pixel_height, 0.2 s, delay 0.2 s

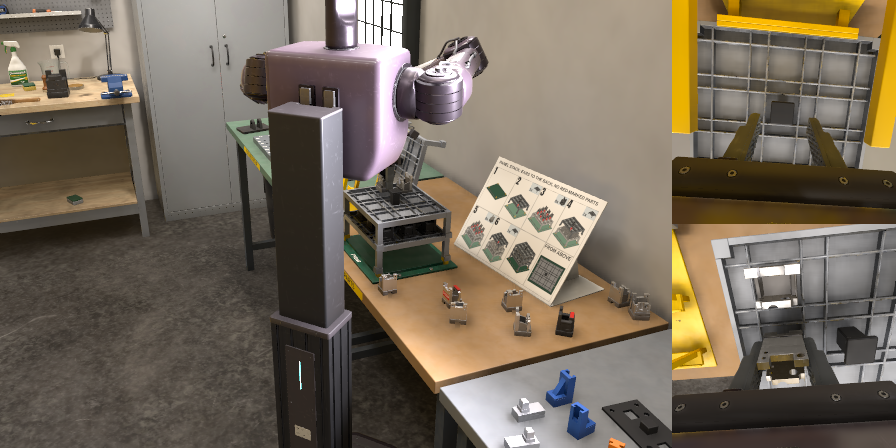R 139 703 1878, 0 100 0, 34 0 -94, 41. L 144 721 2189, 82 49 30, -34 0 94, 50. Base. Camera 906, -1 41 91, 100 2 0

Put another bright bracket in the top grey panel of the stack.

R385187186500500500482 L380155185 B500500500
